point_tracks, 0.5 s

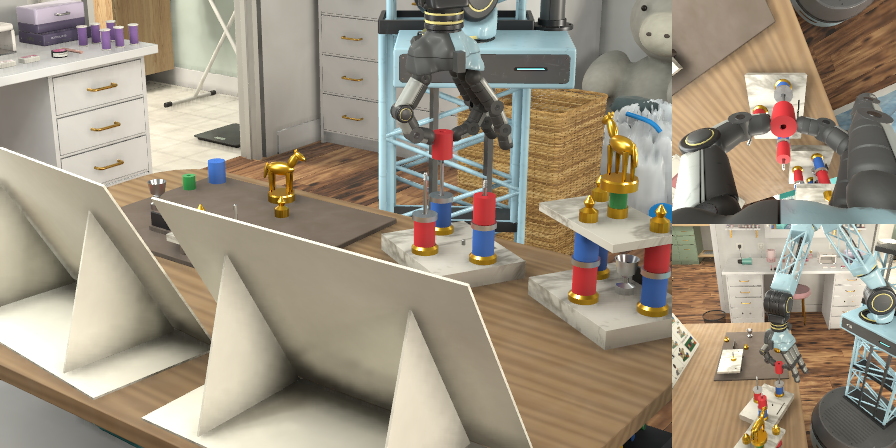R 169 -133 1773, 2 94 34, 94 -13 30, 27, tips 0 -27 158, 30 102 174, 0 24 159, -30 95 176. Camera 659, -2 -94 -34
0: (442.6, 64.1, 1.732)
1: (428.2, 140.7, 1.766)
2: (455.5, 137.4, 1.780)
3: (0.000, -0.027, 0.158)
4: (0.030, 0.102, 0.174)
5: (0.000, 0.024, 0.159)
6: (-0.030, 0.095, 0.176)

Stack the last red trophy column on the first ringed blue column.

0: (442.8, 68.7, 1.735)
1: (432.7, 144.6, 1.770)
2: (451.4, 142.3, 1.780)
3: (0.000, -0.019, 0.154)
4: (0.030, 0.108, 0.170)
5: (0.000, 0.011, 0.154)
6: (-0.030, 0.094, 0.176)
